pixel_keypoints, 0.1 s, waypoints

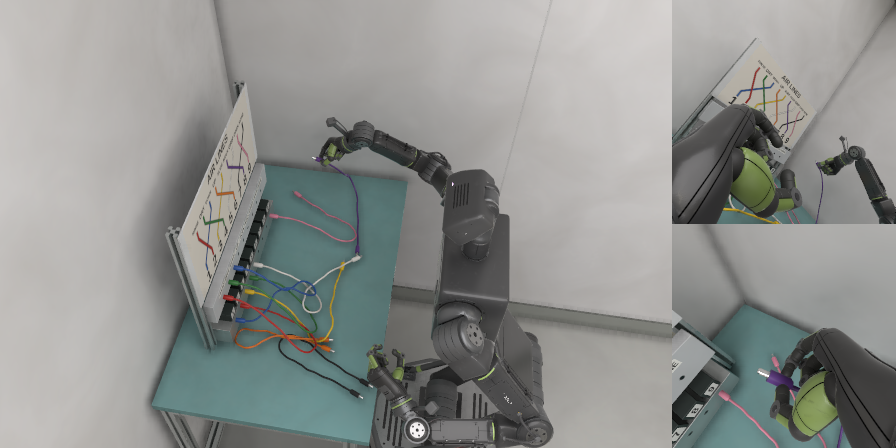R -52 -202 2110, -58 70 41, -9 -56 83, 2, tips 18 35 106, 19 58 108, 7 45 62, -10 44 55, -22 42 50. L 135 321 1678, 9 -82 57, 88 33 34, 17, tips 17 -25 106, 17 -69 108, 6 -44 75, -10 -40 66, -21 -39 59. Base. Camera 1746, -2 -64 -77

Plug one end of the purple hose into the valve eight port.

R498404510478446513477444509t501509495i502488493m500500501r500500500l500500501 L547745500557683501543677499t500500500i500500500m500500500l500500499 B500500500
